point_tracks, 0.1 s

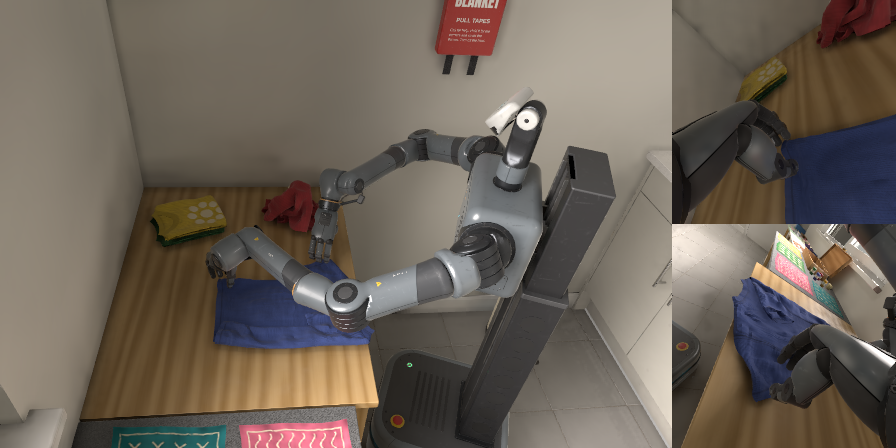R -30 88 1585, -8 77 64, -25 60 -76, 32, tips 17 23 123, 26 71 125, 6 71 124, -15 72 121. L -310 152 1483, -6 76 65, 46 60 -66, 32, tips 17 -23 123, 26 -72 124, 6 -72 125, -15 -71 121. Base. Camera 1156, 8 -76 -65
0: (327.8, 221.8, 1.508)
1: (327.4, 246.7, 1.605)
2: (322.8, 257.8, 1.565)
3: (0.017, 0.023, 0.123)
4: (0.026, 0.071, 0.125)
5: (0.006, 0.071, 0.124)
6: (-0.015, 0.072, 0.121)
10: (222.6, 245.5, 1.406)
11: (228.8, 282.7, 1.466)
12: (222.8, 270.5, 1.501)
13: (0.017, -0.023, 0.123)
14: (0.026, -0.072, 0.124)
15: (0.006, -0.072, 0.125)
16: (-0.015, -0.071, 0.121)
base: (0.000, 0.000, 0.000)

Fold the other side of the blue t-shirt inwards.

0: (327.8, 224.3, 1.513)
1: (327.4, 248.9, 1.610)
2: (322.8, 260.1, 1.570)
3: (0.017, 0.022, 0.123)
5: (0.006, 0.072, 0.124)
10: (221.2, 247.3, 1.413)
11: (227.4, 284.3, 1.473)
12: (221.4, 271.9, 1.508)
13: (0.017, -0.022, 0.123)
